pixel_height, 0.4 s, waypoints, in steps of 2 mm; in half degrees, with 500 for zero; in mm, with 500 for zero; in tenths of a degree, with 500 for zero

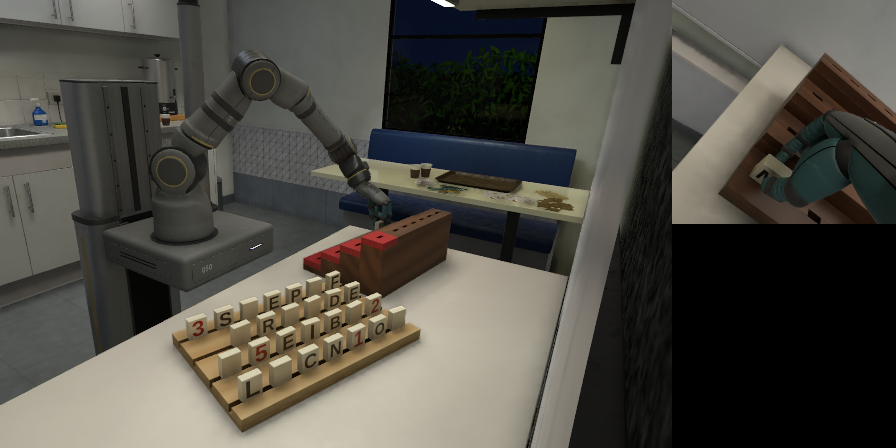R 132 365 1095, 11 99 12, 74 0 -67, 9, tips 12 25 104, 13 55 105, 6 37 55. Base. Camera 1274, 1 32 95, 100 -4 0

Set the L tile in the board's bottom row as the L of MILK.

R379214466500500500501t500499500i500500500m500500507 B500500500
